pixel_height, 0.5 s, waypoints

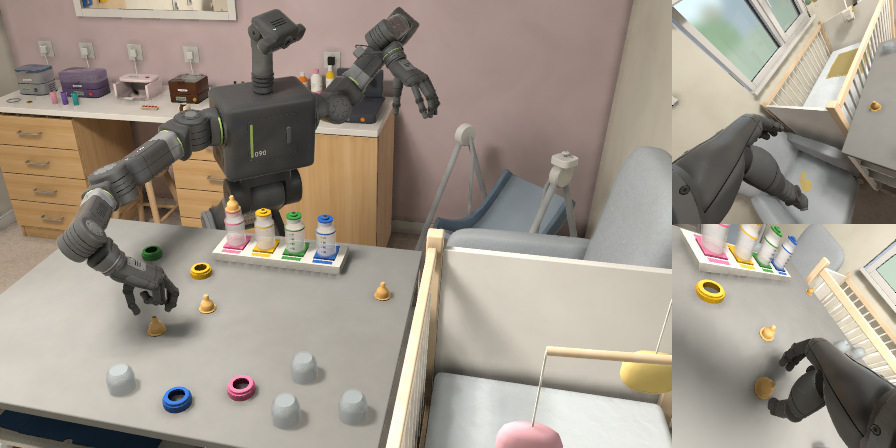R -418 781 1080, 0 100 -1, 96 0 27, 51, tips 15 14 124, 23 80 125, 7 79 125, -10 41 66, -21 39 60. L 191 502 1554, 11 98 -14, -61 17 77, 96, tips 15 12 123, 21 -106 124, 4 -106 125, -13 -107 122, -28 -104 102. Base. Camera 848, -1 47 88, 100 2 0

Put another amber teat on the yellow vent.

R153317037500500500488t500507500i500494500m499493500r500500500l500500500 L410111347500500501500 B500500500
